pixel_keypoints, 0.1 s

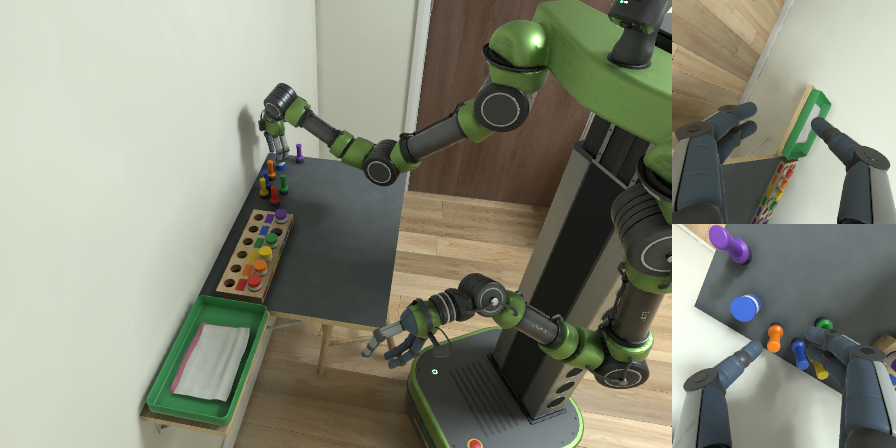R -192 -227 1597, 0 73 69, 51 59 -62, 47, tips 0 -33 145, 12 32 146, -12 32 146. L 91 264 1004, -67 67 32, -67 -35 -66, 60, tips 0 39 145, 12 -38 146, -12 -38 147. Base. Camera 1045, 0 -72 -69

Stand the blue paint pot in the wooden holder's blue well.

R438338519437379517444393520t500500500i500500500m500500500 L586639500531688498556698502t500500500i500500500m500500500 B500500500
